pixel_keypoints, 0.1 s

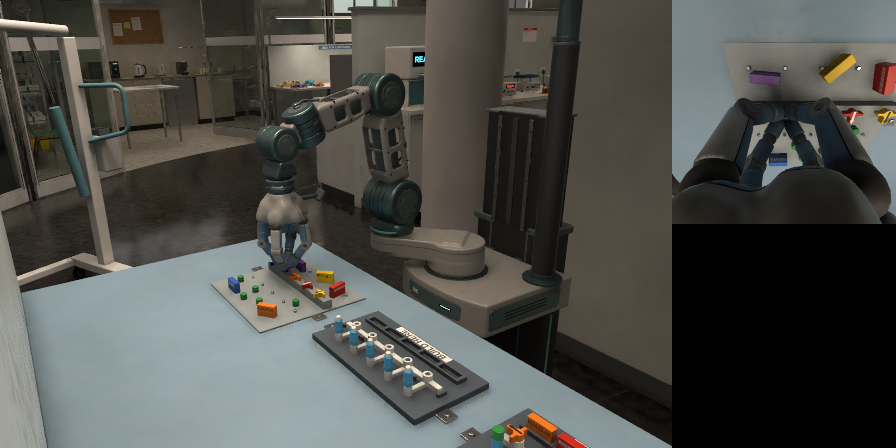R -112 81 1185, 3 95 32, -21 32 -92, 7, tips 0 -12 156, 14 0 157, 0 14 157, -13 0 157. Base. Camera 502, -3 -95 -32

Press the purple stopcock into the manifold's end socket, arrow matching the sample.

R446458487451533484448538490t500506497i487500494m500489494r512500494 B500500500
